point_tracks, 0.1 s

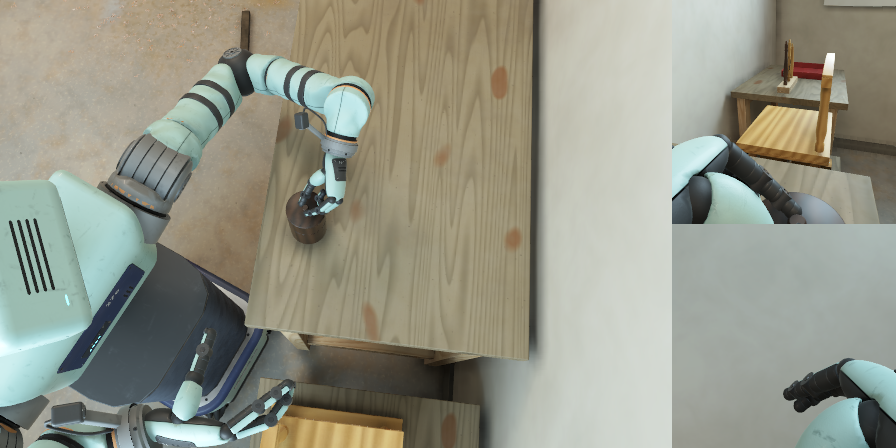R -94 145 552, 53 -78 33, 85 49 -20, 81, tips 13 -10 103, 18 89 104, 3 90 105. L -53 -30 962, -64 52 57, -45 -85 26, 2, tips 14 -28 105, 13 -48 105, 6 -37 56. Camera 1893, 0 -30 -95
0: (173.1, 468.9, 0.512)
1: (207.2, 336.1, 0.561)
2: (285.4, 388.6, 0.542)
3: (0.013, -0.010, 0.103)
4: (0.018, 0.089, 0.104)
5: (0.003, 0.090, 0.105)
10: (348.8, 168.4, 0.894)
11: (303.1, 201.2, 0.965)
12: (308.4, 211.5, 0.959)
13: (0.014, -0.028, 0.105)
14: (0.013, -0.048, 0.105)
15: (0.006, -0.037, 0.056)

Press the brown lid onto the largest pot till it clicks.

0: (171.9, 470.0, 0.512)
1: (206.2, 337.0, 0.561)
2: (284.4, 389.6, 0.541)
10: (348.1, 171.9, 0.906)
11: (303.3, 204.3, 0.977)
12: (308.1, 213.4, 0.972)
13: (0.014, -0.033, 0.103)
14: (0.014, -0.043, 0.104)
15: (0.005, -0.037, 0.056)
